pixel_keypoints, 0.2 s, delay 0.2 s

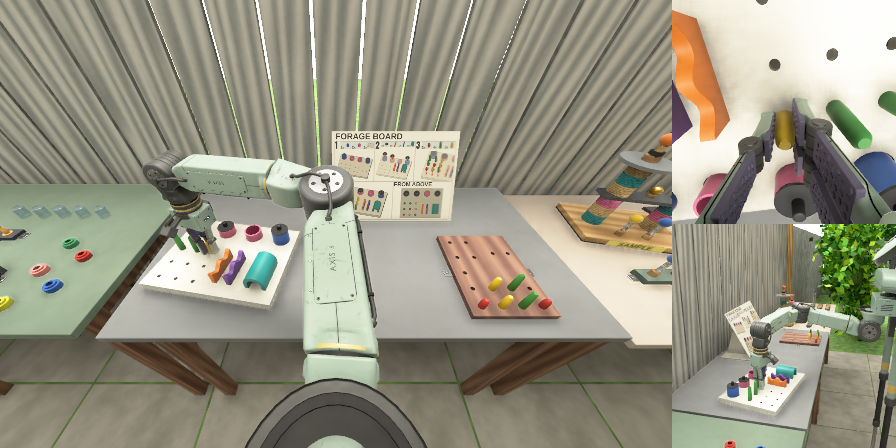R -361 66 667, 0 74 68, -94 -23 25, 15. Base. Head 0 42. Camera 553, 0 -74 -67

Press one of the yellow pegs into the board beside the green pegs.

R359492518379539518374536513 B500500500 E501500
